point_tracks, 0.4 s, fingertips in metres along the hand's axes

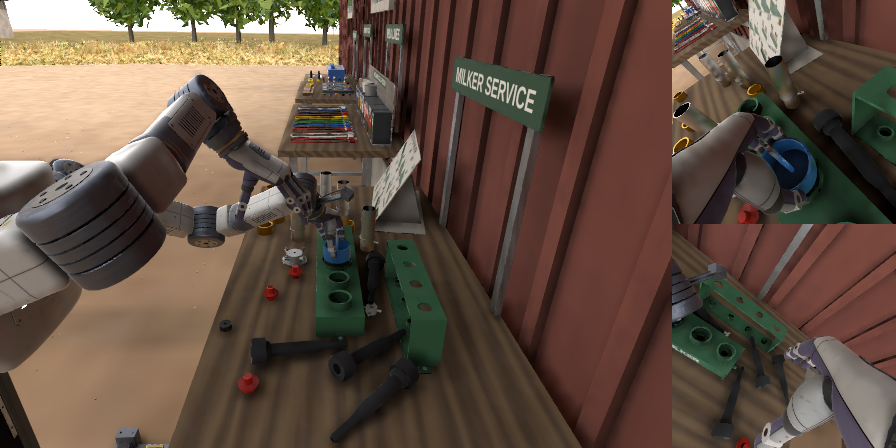R -116 -19 762, -1 90 43, 100 0 4, 96, tips 15 -12 123, 21 106 124, 4 106 125, -13 107 122, -28 104 102. L 3 60 1118, 22 91 36, -23 41 -88, 66, tips 15 -9 125, 21 -89 126, 3 -90 125, -12 -84 122, -28 -86 109. Base. Camera 641, 1 -90 -43
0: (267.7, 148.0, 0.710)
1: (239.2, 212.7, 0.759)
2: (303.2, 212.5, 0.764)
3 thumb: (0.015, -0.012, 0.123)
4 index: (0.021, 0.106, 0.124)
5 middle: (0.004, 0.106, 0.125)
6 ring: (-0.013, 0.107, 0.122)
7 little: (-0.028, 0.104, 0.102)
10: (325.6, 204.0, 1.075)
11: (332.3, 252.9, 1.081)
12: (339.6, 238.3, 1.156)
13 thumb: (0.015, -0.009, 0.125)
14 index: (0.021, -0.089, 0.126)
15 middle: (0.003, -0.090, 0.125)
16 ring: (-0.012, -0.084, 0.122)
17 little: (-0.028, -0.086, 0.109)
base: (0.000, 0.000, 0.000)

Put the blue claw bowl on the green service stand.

10: (325.6, 209.4, 1.081)
11: (332.6, 256.7, 1.093)
12: (338.6, 244.4, 1.156)
13 thumb: (0.016, -0.023, 0.124)
14 index: (0.020, -0.078, 0.126)
15 middle: (0.004, -0.083, 0.125)
